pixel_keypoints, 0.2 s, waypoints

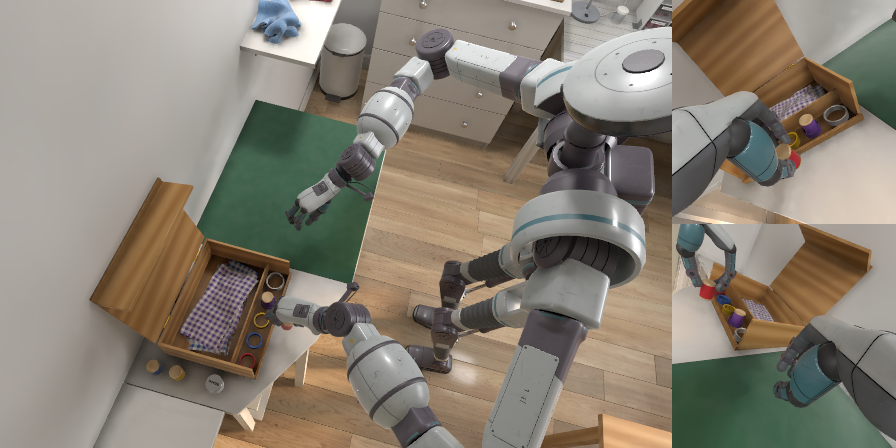R -98 -5 1416, -33 58 74, -82 21 -54, 17, tips 22 39 153, 30 77 155, 5 76 155. L -129 261 1268, -24 43 87, 94 34 9, 26, tips 22 -35 153, 30 -82 154, 6 -82 154. Base. Camera 1328, 9 -48 -87

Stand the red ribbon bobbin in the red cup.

R479459500471494498463497502t500500500i500500500m500500500 L454634490451652491440647491t501493499i500505499m500503500 B500500500
